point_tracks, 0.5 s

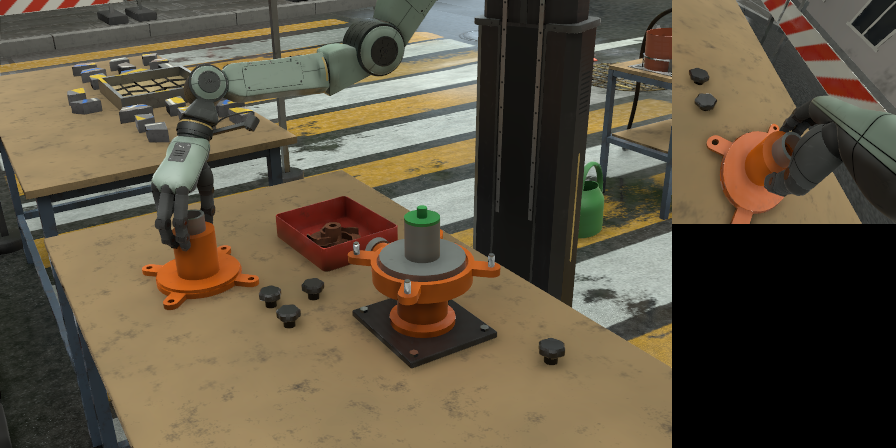R -257 11 1378, 5 91 41, -39 40 -83, 70, tips 20 12 149, 30 101 150, 7 101 150, -13 48 75. Base. Camera 1440, -5 -91 -41
0: (183.8, 166.3, 1.328)
1: (205.8, 219.2, 1.415)
2: (178.6, 239.2, 1.340)
3: (0.020, 0.012, 0.149)
4: (0.030, 0.101, 0.150)
5: (0.007, 0.101, 0.150)
6: (-0.013, 0.048, 0.075)
base: (0.000, 0.000, 0.000)

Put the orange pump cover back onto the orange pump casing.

0: (194.5, 114.2, 1.281)
1: (214.1, 173.9, 1.361)
2: (190.9, 188.7, 1.298)
3: (0.022, 0.051, 0.141)
4: (0.029, 0.080, 0.147)
5: (0.008, 0.080, 0.145)
6: (-0.013, 0.050, 0.070)
